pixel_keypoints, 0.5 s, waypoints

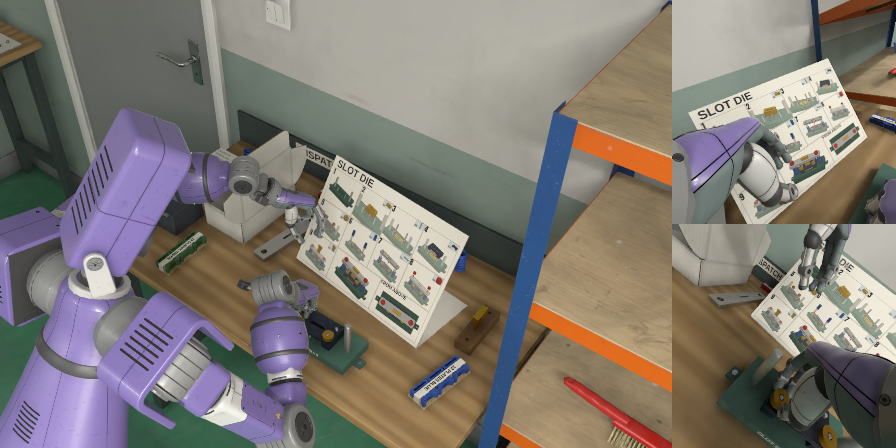R -86 215 1754, 1 74 67, 55 -56 62, 13, tips 7 32 123, 26 60 125, 5 60 124, -10 43 56. L -63 27 1783, 23 87 44, -88 38 -30, 29, tips 15 -25 125, 24 -69 125, 6 -69 125, -10 -40 66. Base. Camera 1398, -1 -74 -67

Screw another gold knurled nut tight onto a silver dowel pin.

R459581501458638503464631498t520551464i494472485m499475485 L460449500464520501480511500t500500500i500500500m500500500r500500499 B500500500
